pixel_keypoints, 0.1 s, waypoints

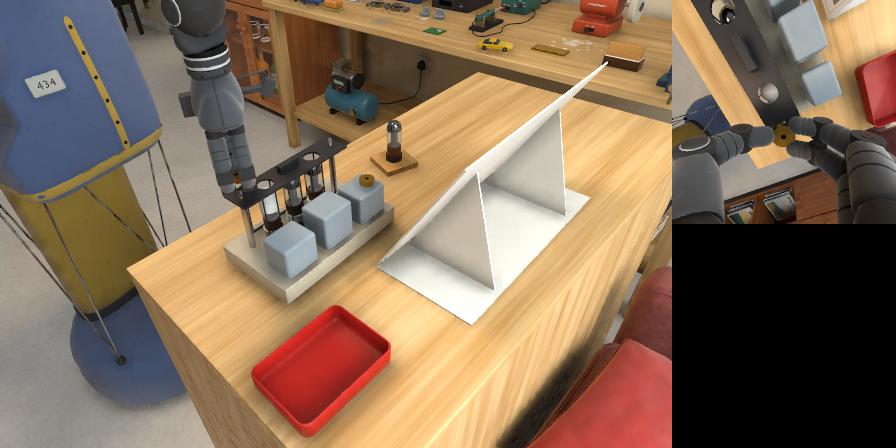R -156 -69 751, 7 77 63, 29 59 -75, 14, tips 0 -23 158, 15 15 160, -15 14 160. Camera 593, -7 -77 -63

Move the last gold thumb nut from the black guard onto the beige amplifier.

R387323486404423482403434494t500507497i500494497m500494497
